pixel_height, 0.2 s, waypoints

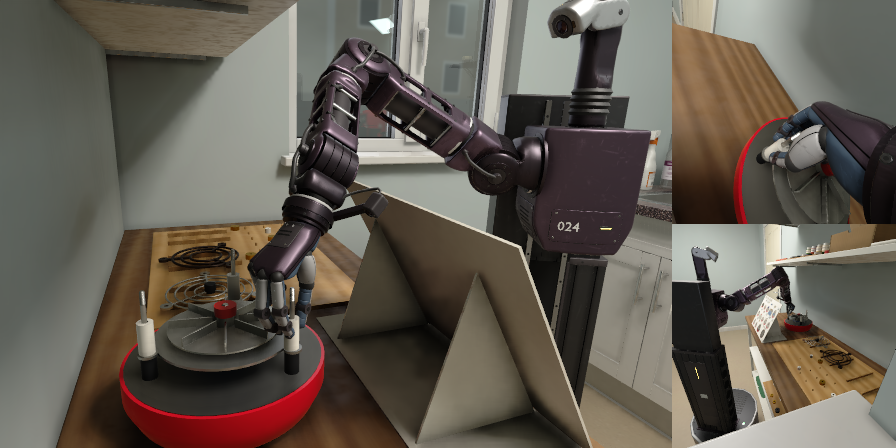R -46 242 464, 7 99 -7, -63 -1 -78, 13, tips 13 25 105, 21 50 106, 5 51 105, -9 36 47, -18 35 43. Base. Camera 375, 1 25 97, 100 -2 0

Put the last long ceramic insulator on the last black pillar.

R286311145500501500525t500484499i500518499m500518500r500500501l500500502 B500500500
